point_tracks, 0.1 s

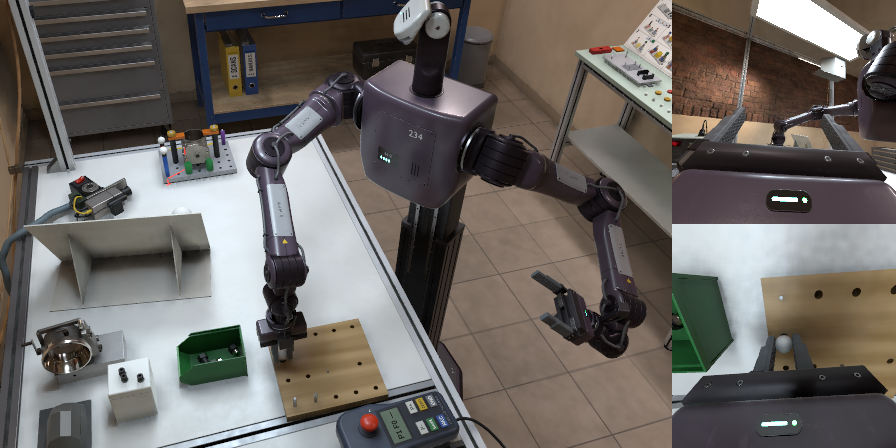R -130 317 1525, -3 75 66, 95 -17 25, 23. L 434 152 1321, -80 -49 -34, 8 -65 76, 110. Base. Camera 1282, 3 -76 -65
0: (280.3, 321.4, 1.447)
1: (272.9, 355.6, 1.520)
2: (290.2, 351.6, 1.531)
10: (579.9, 320.7, 1.361)
11: (536.7, 273.5, 1.370)
12: (546.9, 319.1, 1.272)
base: (0.000, 0.000, 0.000)

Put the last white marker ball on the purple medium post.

0: (280.2, 319.0, 1.440)
1: (275.0, 353.0, 1.515)
2: (288.0, 350.0, 1.523)
10: (579.9, 320.8, 1.361)
11: (536.7, 273.6, 1.370)
12: (547.0, 319.3, 1.272)
